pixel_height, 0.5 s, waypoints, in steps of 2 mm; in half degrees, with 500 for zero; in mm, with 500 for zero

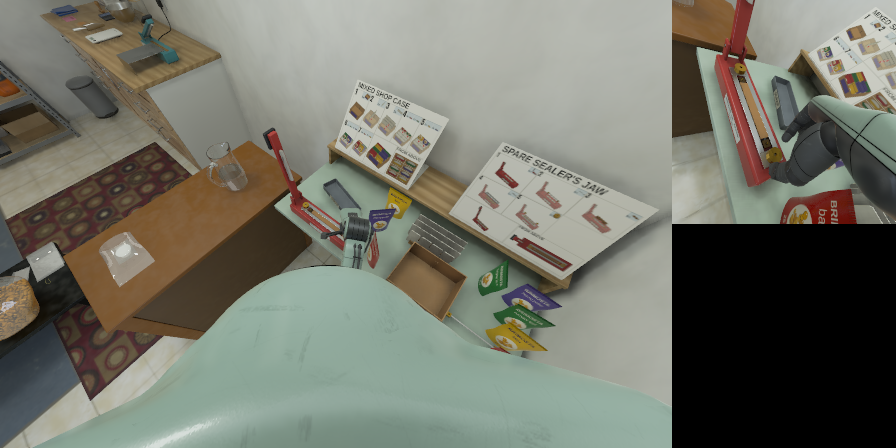R 41 787 437, 0 100 0, 0 0 100, 25, tips 19 25 149, 19 88 150, 8 52 89, -13 48 80. Camera 1644, 0 86 51, 100 0 0

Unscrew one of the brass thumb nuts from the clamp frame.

R325215431500569500500t500500500i501500500m500500500r500500499
